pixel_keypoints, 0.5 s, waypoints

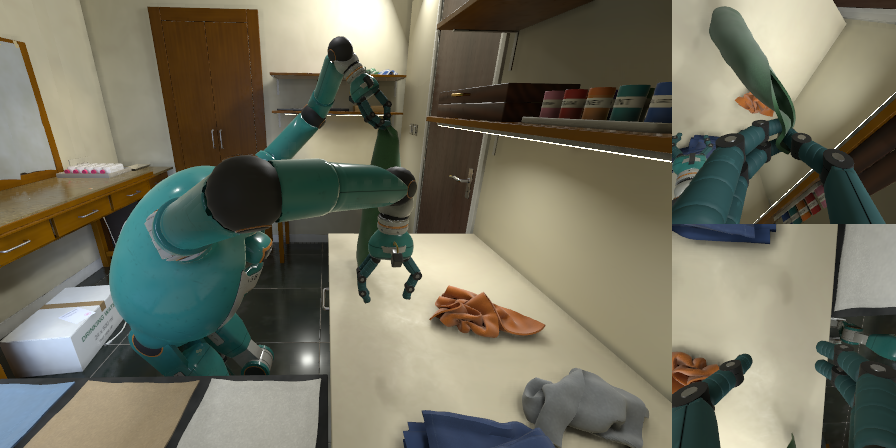R 109 148 652, -2 93 36, -100 -1 -4, 69, tips 0 -44 145, 12 43 147, -12 42 147. L 145 -299 896, 57 81 16, 75 -59 29, 0, tips 0 5 146, 12 -6 147, -12 -4 147. Base. Camera 1347, 1 -93 -36

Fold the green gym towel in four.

R554525500571601500528601500t500500500i500500500m500500500 L526295503550345498546351504t500471480i500525485m500523487 B500500500
